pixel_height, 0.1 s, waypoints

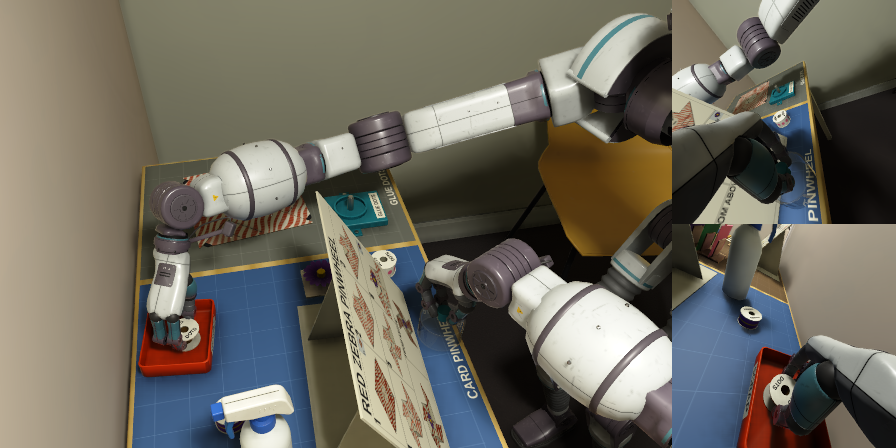R -301 957 734, 0 100 1, -24 1 -97, 22, tips 22 32 153, 30 82 154, 6 66 154. L 201 898 732, 0 100 0, 56 0 -83, 12, tips 23 -43 153, 30 -75 154, 6 -75 154. Base. Camera 986, 0 68 74, 100 1 0

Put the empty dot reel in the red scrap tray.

R181331028500499500486t500502500i500499500m500498499 L445310088501499499488t502482494i499512496m500505498 B500500500
